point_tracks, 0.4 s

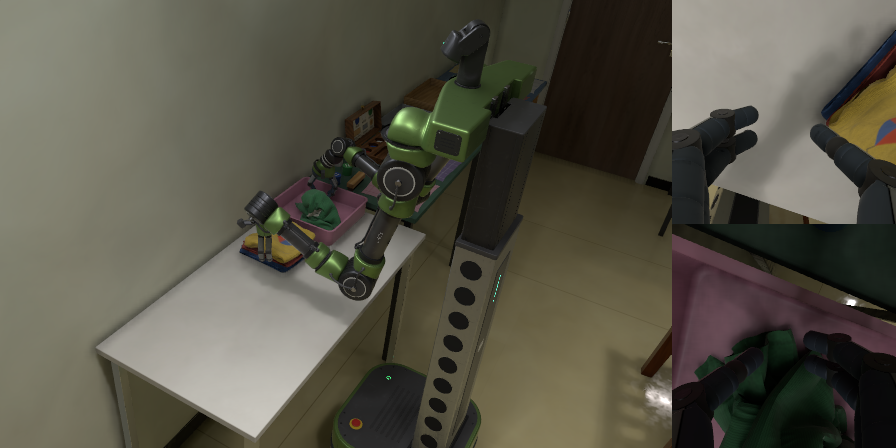R -53 -126 2480, -4 76 65, 100 8 -2, 34, tips 0 -26 145, 12 25 146, -12 25 146. L -217 85 1951, -3 78 62, 1 -62 79, 45, tips 0 32 146, 12 -30 147, -12 -30 147. Base. Camera 1328, 8 -83 -55
0: (322.8, 167.2, 2.403)
1: (315.1, 191.2, 2.481)
2: (328.6, 192.2, 2.480)
3: (0.000, -0.026, 0.145)
4: (0.012, 0.025, 0.146)
5: (-0.012, 0.025, 0.146)
10: (264.4, 219.9, 1.877)
11: (267.1, 243.3, 1.976)
12: (265.0, 256.7, 1.926)
13: (0.000, 0.032, 0.146)
14: (0.012, -0.030, 0.147)
15: (-0.012, -0.030, 0.147)
base: (0.000, 0.000, 0.000)

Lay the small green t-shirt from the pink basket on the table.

0: (321.5, 169.4, 2.405)
1: (314.4, 193.3, 2.484)
2: (326.9, 194.3, 2.483)
3: (0.000, -0.025, 0.146)
4: (0.012, 0.022, 0.146)
5: (-0.012, 0.024, 0.147)
10: (264.4, 219.9, 1.877)
11: (267.1, 243.3, 1.976)
12: (265.0, 256.6, 1.926)
13: (0.000, 0.031, 0.146)
